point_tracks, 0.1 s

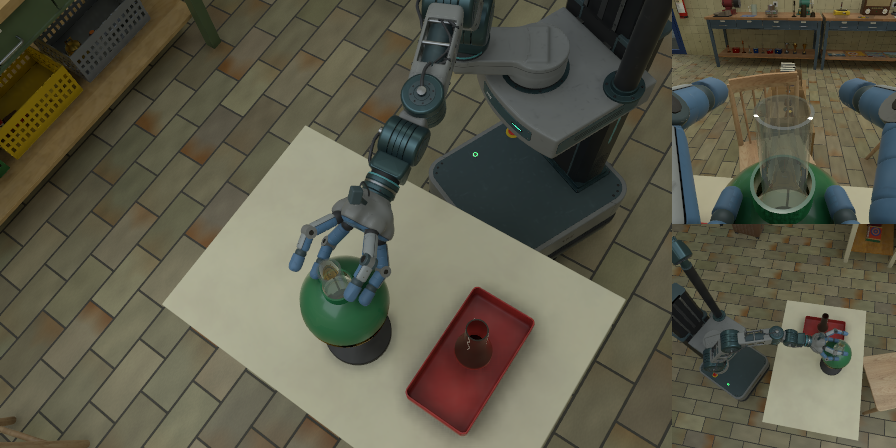R -4 93 1054, -45 89 -4, -40 -16 90, 122, tips 0 -73 158, 72 0 158, 0 68 158, -70 0 158. Camera 2143, -15 -41 -90
0: (365.0, 214.5, 1.059)
1: (350.4, 289.7, 0.990)
2: (316.3, 269.0, 1.118)
3: (0.000, -0.073, 0.158)
4: (0.072, 0.000, 0.158)
5: (0.000, 0.068, 0.158)
6: (-0.070, 0.000, 0.158)

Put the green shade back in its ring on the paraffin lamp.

0: (365.6, 213.1, 1.058)
1: (351.1, 288.4, 0.988)
2: (316.8, 267.7, 1.117)
3: (0.000, -0.070, 0.158)
4: (0.071, 0.000, 0.158)
5: (0.000, 0.072, 0.158)
6: (-0.071, 0.000, 0.158)
